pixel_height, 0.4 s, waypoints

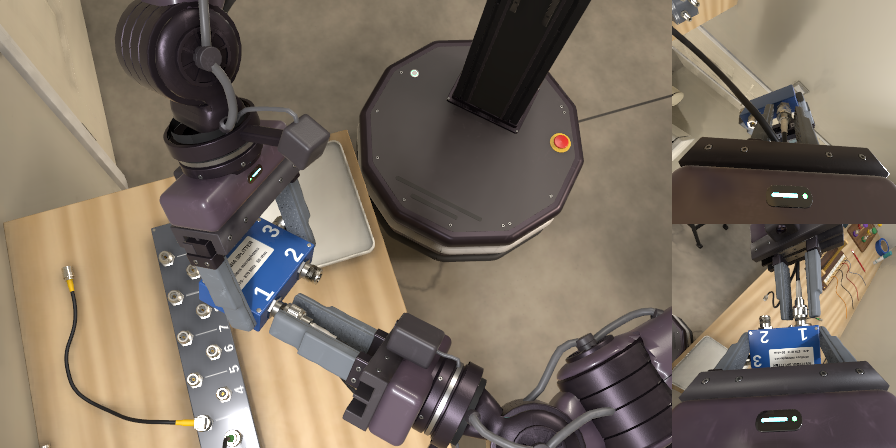R -52 566 128, 25 78 -57, -47 -42 -78, 89. L -31 558 88, -87 8 48, -36 -78 -51, 28. Camera 895, 0 96 29, 100 0 0

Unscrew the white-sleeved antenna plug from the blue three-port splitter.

R272273330500500500481 L294319338405509552500
